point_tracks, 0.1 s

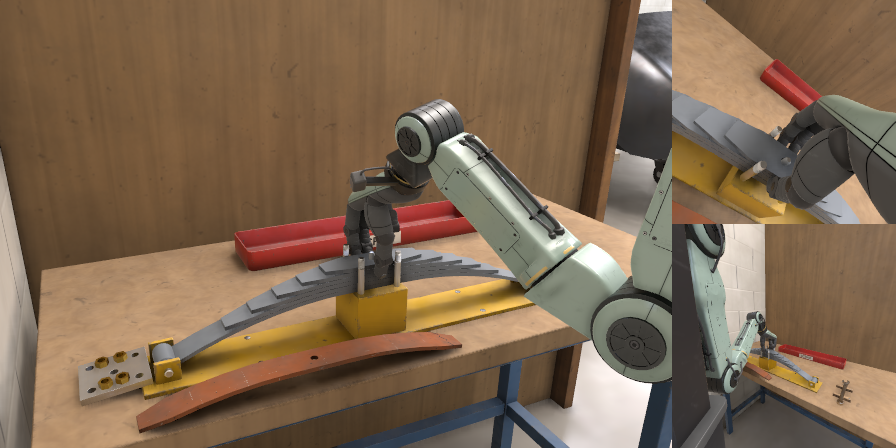R 57 58 954, 1 93 36, -40 -33 86, 39, tips 19 28 148, 30 86 150, 8 86 150, -13 52 68. Base. Camera 516, 0 -94 -35
0: (371.2, 187.5, 0.911)
1: (379.0, 266.3, 0.929)
2: (362.5, 252.4, 0.980)
3: (0.019, 0.028, 0.148)
4: (0.030, 0.086, 0.150)
5: (0.008, 0.086, 0.150)
6: (-0.013, 0.052, 0.068)
base: (0.000, 0.000, 0.000)

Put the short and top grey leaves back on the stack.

0: (371.5, 186.3, 0.911)
1: (377.2, 263.4, 0.935)
2: (364.8, 253.0, 0.973)
3: (0.022, 0.058, 0.140)
4: (0.029, 0.071, 0.146)
5: (0.007, 0.072, 0.145)
